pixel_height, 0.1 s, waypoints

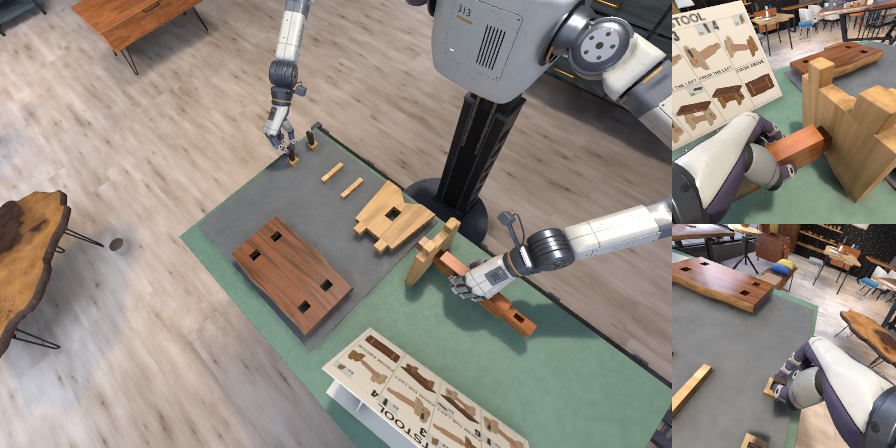R -239 865 735, 25 93 -26, -72 0 -70, 1, tips 15 33 124, 17 54 125, 6 43 72, -10 40 64, -21 39 58. L 229 865 294, -28 89 34, 78 0 63, 24, tips 15 -26 124, 19 -65 125, 4 -65 125, -12 -63 121, -29 -62 109. Base. Camera 946, -9 88 46, 100 10 0

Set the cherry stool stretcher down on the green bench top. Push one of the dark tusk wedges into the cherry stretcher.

R287146089500500500499t503527489i505474487m500500497r500500497l501500498 L458273083499500499486t505459481i501522491m501510496r500505499l500502500 B500500500
